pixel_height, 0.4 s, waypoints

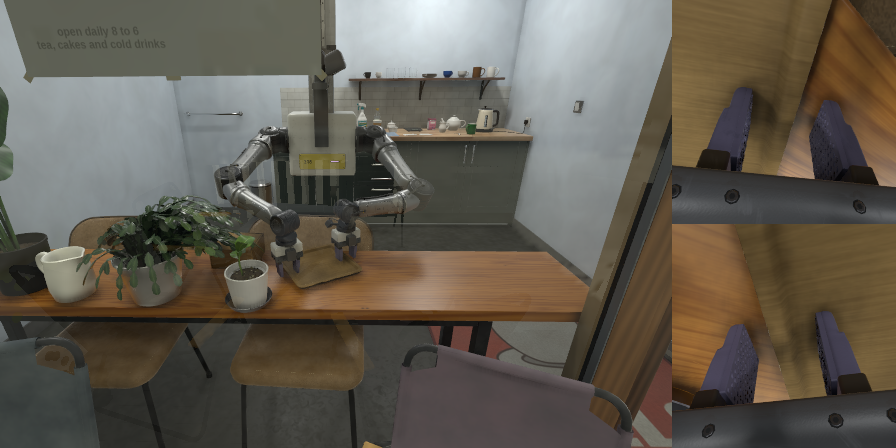R -167 581 1007, 0 100 0, 88 0 47, 46. L 32 582 1115, -1 100 0, 88 0 47, 46. Base. Camera 601, 0 38 93, 100 1 0

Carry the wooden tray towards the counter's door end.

R287269017500500501484 L345254017499500499484 B500500500
